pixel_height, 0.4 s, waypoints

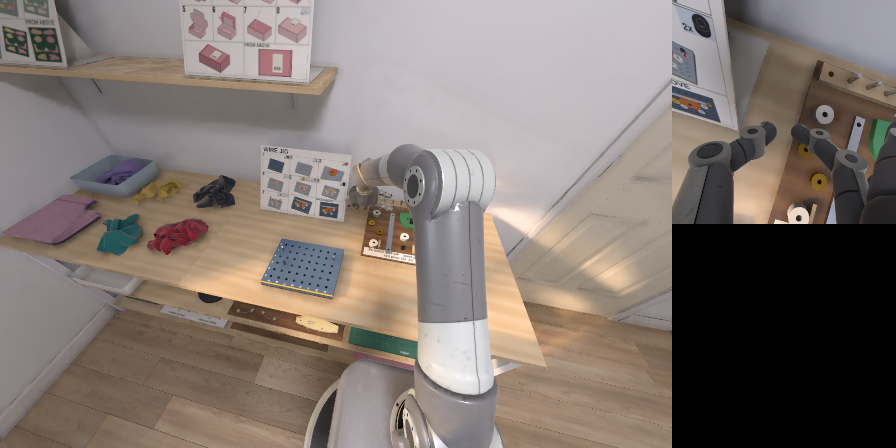R 112 653 735, 5 88 47, 100 -7 4, 17, tips 0 -21 175, 30 123 158, 0 19 178, -30 124 158. Base. Camera 758, 0 72 69, 100 0 0

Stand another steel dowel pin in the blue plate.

R379193103500549500501t500500500i500502499m500500500r500500500 B500500500
